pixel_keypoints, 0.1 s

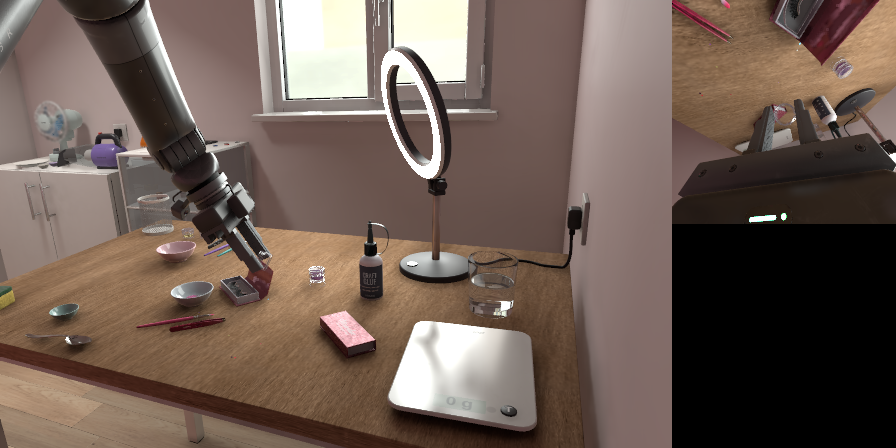R -131 58 830, 52 80 30, 20 -45 87, 30. Camera 393, -4 -96 -29

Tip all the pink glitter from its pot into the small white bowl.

R414459479441565488451545481
